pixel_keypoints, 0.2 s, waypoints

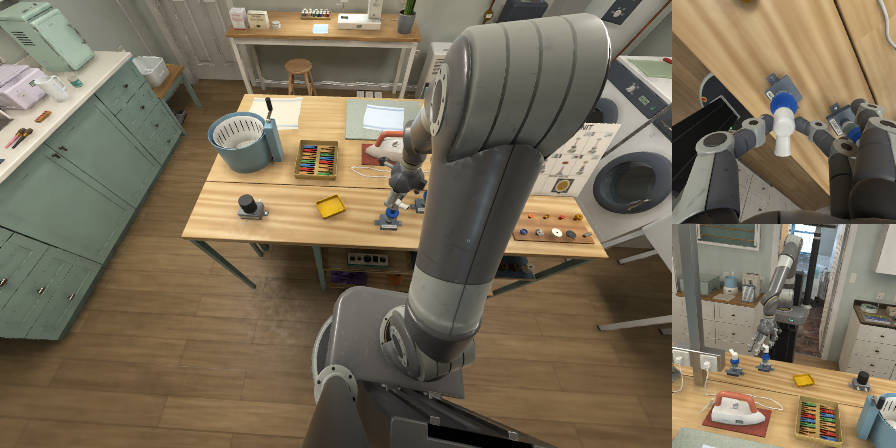R 219 -83 809, 0 50 87, 67 -64 37, 23, tips 0 -24 175, 30 96 176, 0 22 177, -30 94 177. Base. Camera 819, 0 -50 -87

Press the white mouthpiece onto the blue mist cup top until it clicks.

R568432504557469507561462500t500527488i500500500m500458477r500500500 B500500500
